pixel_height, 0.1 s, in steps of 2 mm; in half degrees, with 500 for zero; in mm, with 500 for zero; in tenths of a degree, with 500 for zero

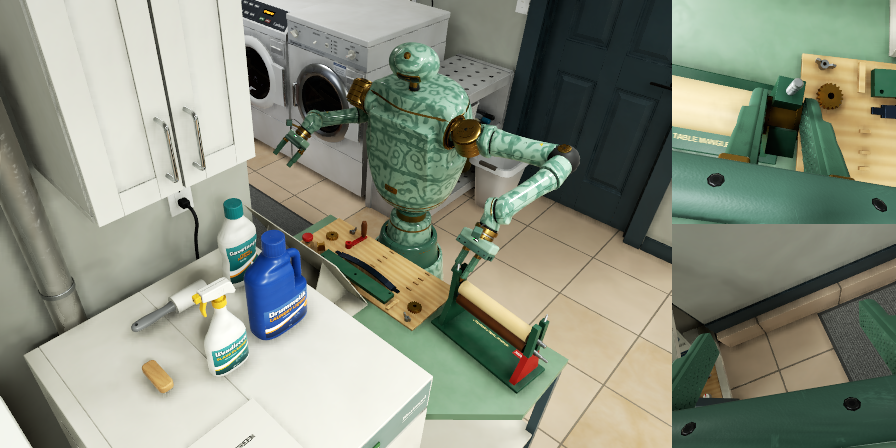R -217 1224 2038, -64 65 -42, -55 0 84, 110. L 374 1091 1183, -47 80 -36, -61 -1 79, 26. Base. Camera 2098, 1 61 79, 100 -1 0

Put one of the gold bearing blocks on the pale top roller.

R282157437 L458273498500500500490 B500500500
